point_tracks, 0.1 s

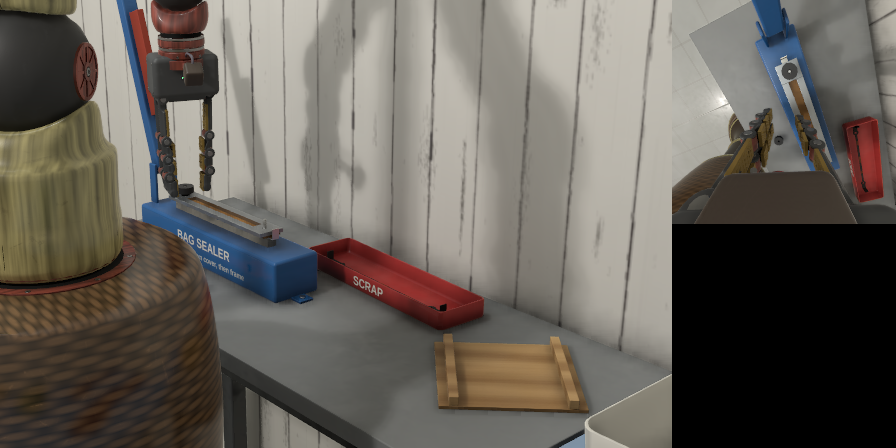R -212 -67 1541, 0 94 33, 94 -12 33, 36. Camera 576, 0 -94 -33
0: (182.9, 94.1, 1.501)
1: (167.4, 178.6, 1.532)
2: (206.1, 174.5, 1.551)

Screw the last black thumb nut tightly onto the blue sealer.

0: (184.7, 99.4, 1.467)
1: (169.8, 186.7, 1.493)
2: (207.1, 180.7, 1.520)
